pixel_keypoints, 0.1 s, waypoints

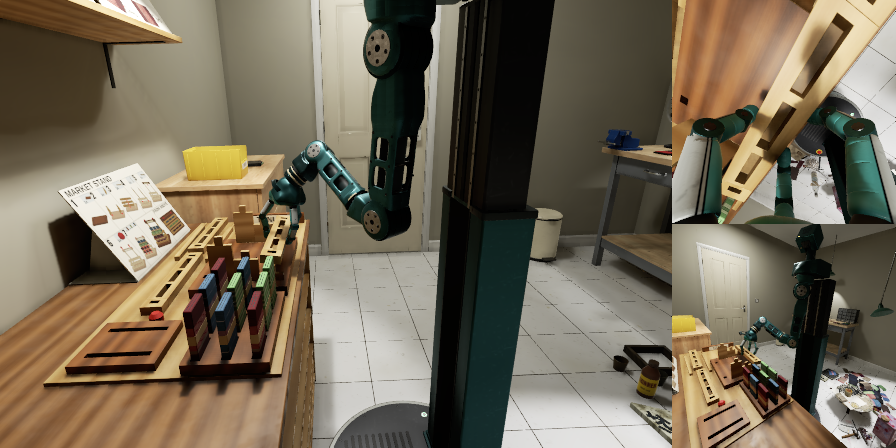R -147 29 1047, -15 94 31, 99 14 7, 61, tips 0 -42 156, 32 19 152, -32 18 153. Base. Camera 472, -3 -95 -32

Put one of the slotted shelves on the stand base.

R451454501435513501459518501t500519496i488494497m512494496 B500500500
